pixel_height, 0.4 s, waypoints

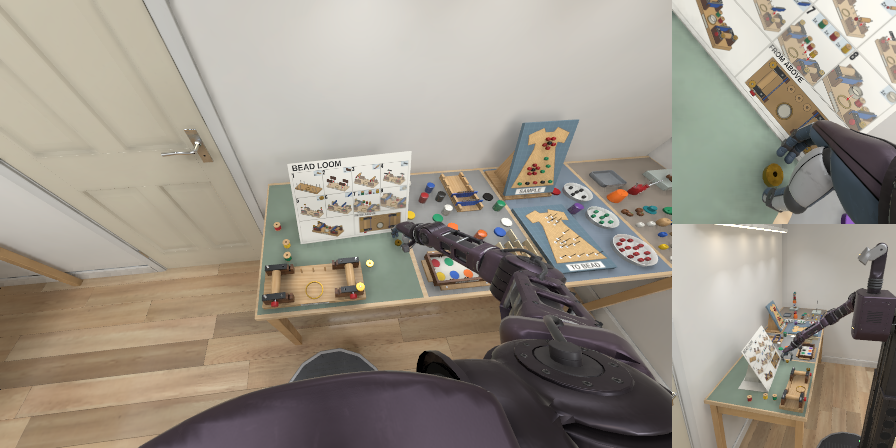R 234 722 430, 0 100 -1, -36 0 93, 38, tips 12 14 104, 20 64 105, 5 65 105, -8 34 55, -18 33 50. Base. Head -8 55. Camera 747, 0 82 57, 100 0 0

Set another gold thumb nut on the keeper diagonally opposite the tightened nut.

R397241013500500500500t500499500i500500500m500501500r500500500l500500500 B500500500 E499500
